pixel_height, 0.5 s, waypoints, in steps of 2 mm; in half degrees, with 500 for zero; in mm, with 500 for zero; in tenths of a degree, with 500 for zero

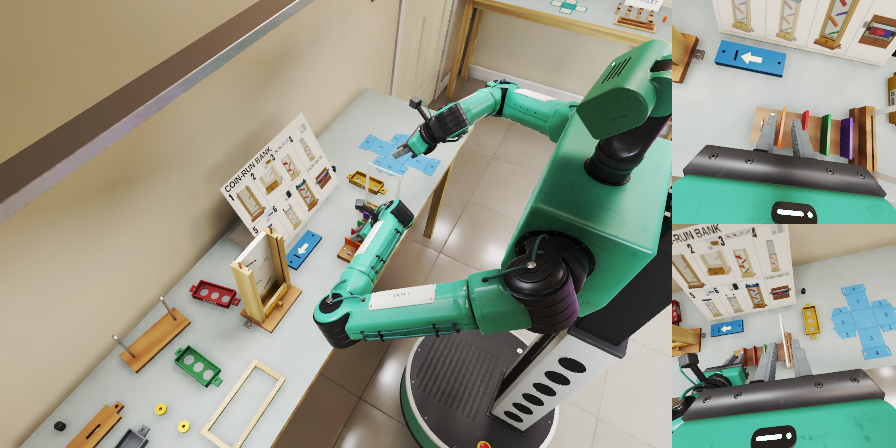R 181 846 954, -53 78 33, 53 0 85, 22. L 58 1068 815, -51 80 30, 51 0 86, 23. Base. Camera 1936, 0 78 63, 100 1 0

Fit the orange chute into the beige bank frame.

R398150545 L354242411500501499500 B500500500
